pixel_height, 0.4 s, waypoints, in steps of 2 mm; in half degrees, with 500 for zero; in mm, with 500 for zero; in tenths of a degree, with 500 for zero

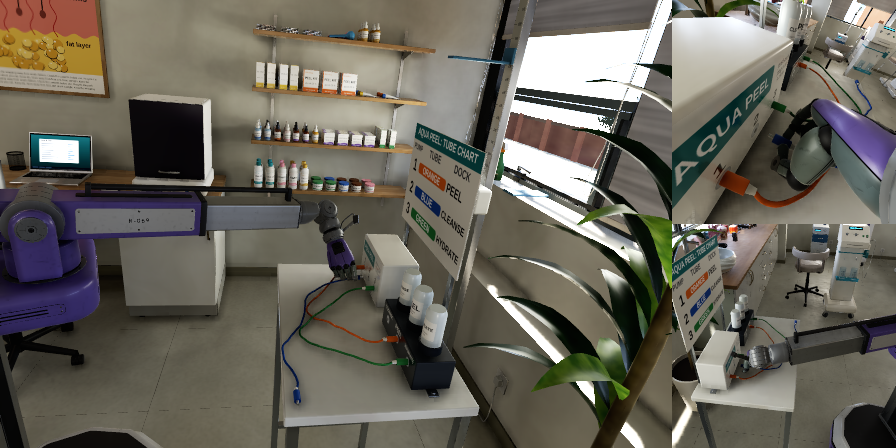R 114 614 1099, 39 92 6, 16 -1 -99, 0, tips 19 37 103, 19 60 104, 7 32 69, -7 29 63, -17 31 56. Base. Camera 1523, 3 37 93, 100 -9 0

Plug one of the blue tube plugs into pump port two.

R356279455501499503501t500507494i502491495m500500500r500500499l501500500 B500500500
